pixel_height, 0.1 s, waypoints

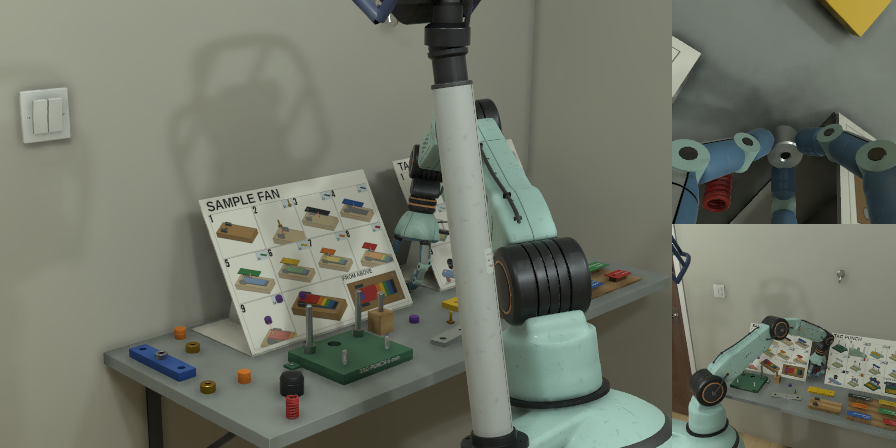R 153 650 2030, -15 98 -15, -62 -22 -75, 18, tips 0 -17 146, 15 9 145, -15 8 146. Base. Camera 685, 0 25 97, 100 0 0

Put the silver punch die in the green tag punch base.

R419282036502495501485t500512494i485491491m516492492 B500500500
